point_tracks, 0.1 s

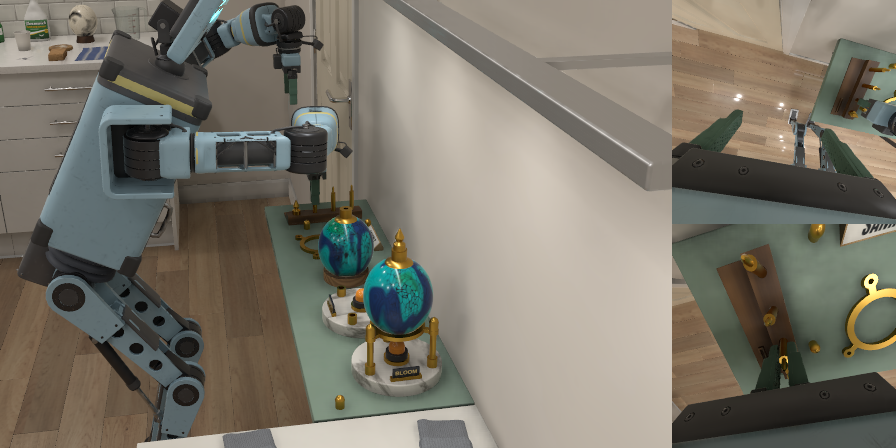R -55 -67 2186, 0 91 41, 16 40 -90, 11. L -127 -364 2325, 1 91 41, 17 40 -90, 110. Base. Camera 1694, -1 -91 -41
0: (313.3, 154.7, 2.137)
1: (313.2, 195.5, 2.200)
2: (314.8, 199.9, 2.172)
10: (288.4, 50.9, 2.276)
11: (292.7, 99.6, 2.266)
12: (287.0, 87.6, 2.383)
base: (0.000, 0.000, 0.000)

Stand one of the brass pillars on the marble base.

0: (313.2, 149.9, 2.132)
1: (313.4, 191.7, 2.190)
2: (314.4, 194.5, 2.172)
10: (288.4, 50.9, 2.275)
11: (292.7, 99.7, 2.266)
12: (287.0, 87.6, 2.383)
